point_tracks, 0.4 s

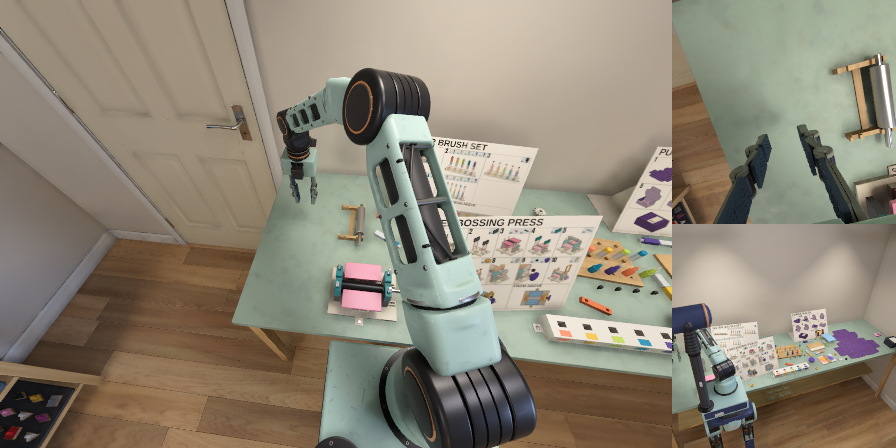R -105 -92 856, 0 59 81, 99 9 -7, 42. Base. Head 6 53. Camera 754, 0 -60 -80
0: (300.3, 169.2, 0.759)
1: (295.5, 195.3, 0.858)
2: (313.2, 196.8, 0.853)
base: (0.000, 0.000, 0.000)
head: (0.106, 0.926)

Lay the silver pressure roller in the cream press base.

base: (0.000, -0.009, 0.000)
